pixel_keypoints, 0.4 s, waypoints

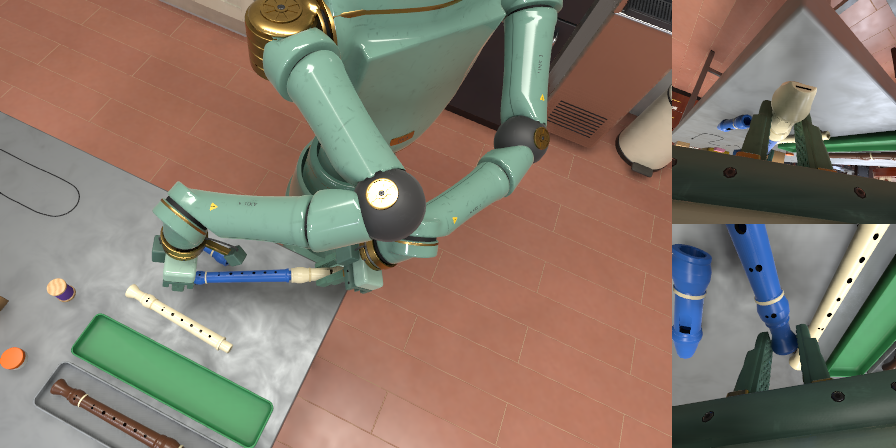R -280 95 811, -33 53 78, 7 84 -54, 25. L -23 92 840, -70 36 62, 7 90 -43, 23. Camera 852, 9 -44 -89

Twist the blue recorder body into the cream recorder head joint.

R353524505349570493348585509 L533541500485579505485564494
